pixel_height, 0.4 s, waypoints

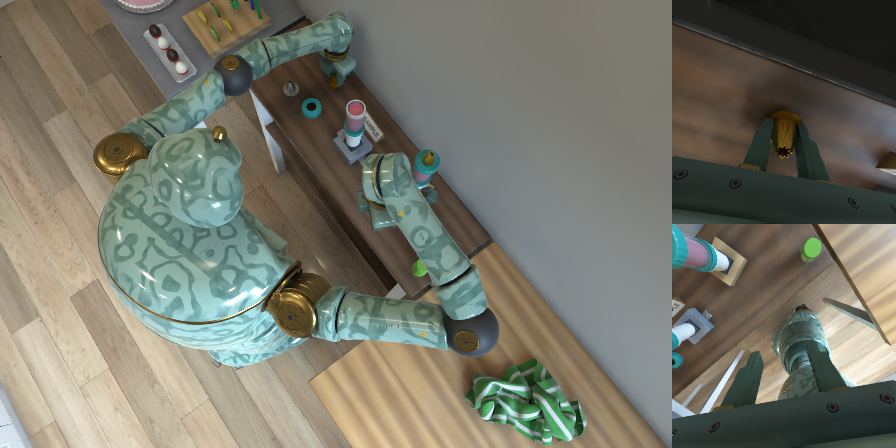R 87 911 275, 0 100 1, 16 1 -99, 50. L 4 1181 771, -1 100 0, 67 1 -74, 26. Base. Camera 1203, 0 96 27, 100 0 0

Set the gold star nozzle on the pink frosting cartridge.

R375212292500500500500 L337064116500500500496
